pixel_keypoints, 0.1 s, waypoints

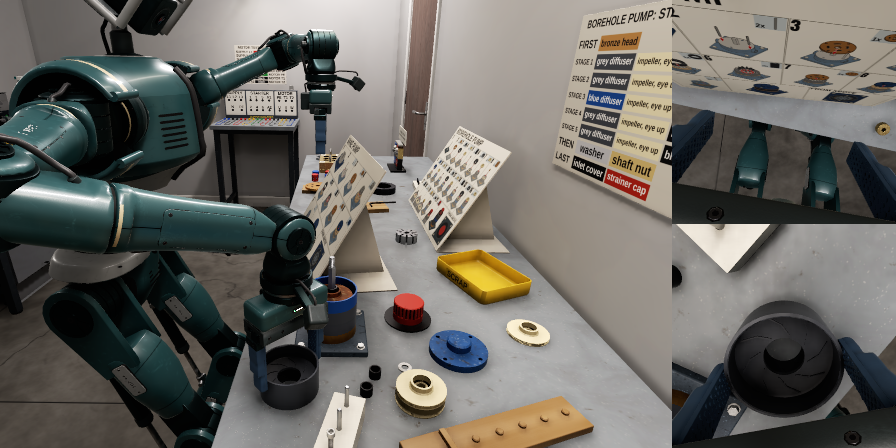R -68 205 594, -2 93 37, -73 24 -64, 87. L -34 -187 946, -1 93 37, 1 37 -93, 110. Base. Camera 457, 1 -93 -37

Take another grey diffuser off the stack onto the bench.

R450603500483682507417739494 L484298500 B500500500
